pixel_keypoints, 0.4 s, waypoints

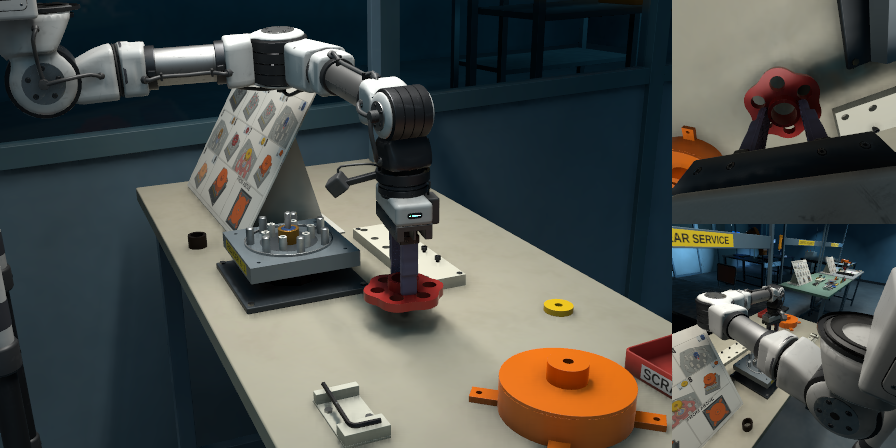R 90 72 1079, 3 94 34, -19 -32 93, 41. Base. Camera 490, -3 -94 -33

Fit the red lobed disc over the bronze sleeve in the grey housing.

R492345556500478559489462548 B500500500
